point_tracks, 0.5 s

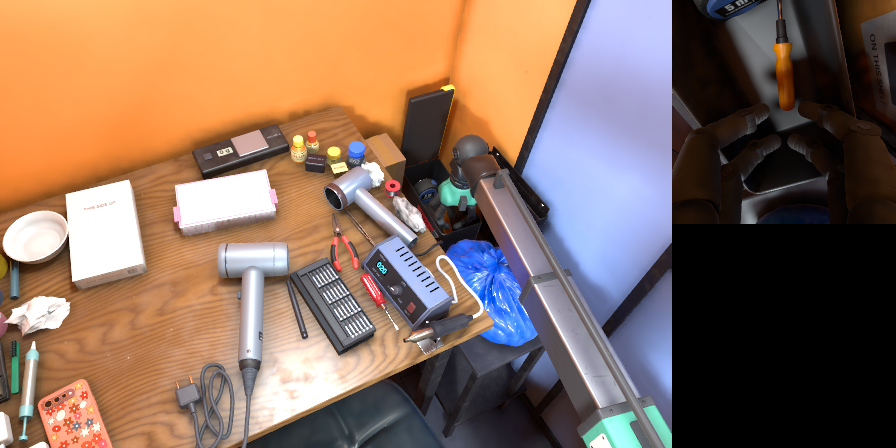R 289 -11 1460, -1 60 80, 100 -2 3, 27, tips 18 -21 146, 18 22 146, -18 11 146, -18 -11 146. Camera 1236, 1 -60 -80
0: (458.9, 187.8, 1.364)
1: (440.9, 218.9, 1.459)
2: (459.2, 218.5, 1.461)
3: (0.018, -0.021, 0.146)
4: (0.018, 0.022, 0.146)
5: (-0.018, 0.011, 0.146)
6: (-0.018, -0.011, 0.146)

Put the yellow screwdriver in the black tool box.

0: (458.8, 187.8, 1.364)
1: (441.1, 218.9, 1.459)
2: (458.8, 218.5, 1.461)
3: (0.019, -0.020, 0.147)
4: (0.018, 0.021, 0.147)
5: (-0.018, 0.020, 0.147)
6: (-0.018, -0.021, 0.146)
